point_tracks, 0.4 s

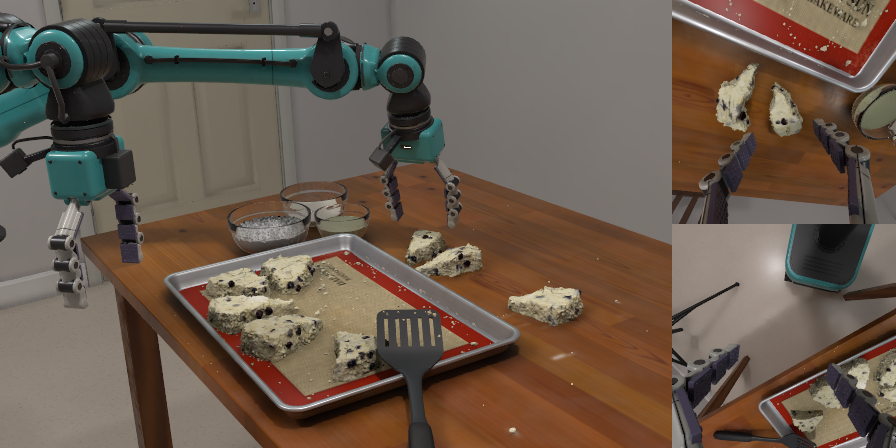R -258 67 982, 5 94 34, 25 -34 91, 116. L 140 -16 1387, 18 82 54, -88 -11 47, 84. Camera 528, -5 -94 -34
0: (89.5, 180.0, 0.942)
1: (73.6, 308.1, 0.920)
2: (133.1, 259.5, 1.044)
10: (413.3, 146.9, 1.322)
11: (393.7, 209.3, 1.411)
12: (454.0, 216.4, 1.363)

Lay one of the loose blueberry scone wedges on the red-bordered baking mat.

0: (89.5, 180.1, 0.942)
1: (73.8, 308.2, 0.920)
2: (133.2, 259.5, 1.044)
10: (412.3, 175.0, 1.342)
11: (393.0, 234.8, 1.430)
12: (452.5, 242.7, 1.382)
